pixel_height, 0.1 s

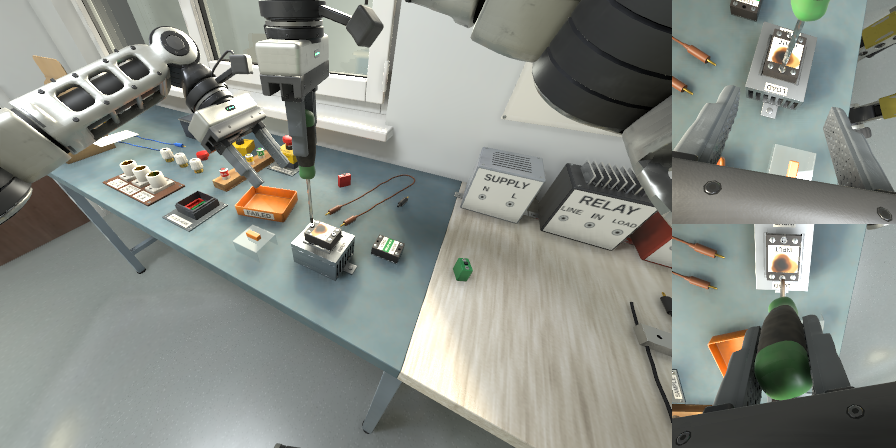R -45 147 343, 0 100 0, -24 0 -97, 29. L -117 214 381, 60 74 -29, -44 0 -90, 64. Base. Head 6 42. Camera 398, 0 67 74, 100 0 0

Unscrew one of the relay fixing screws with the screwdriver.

R303140251500559500490
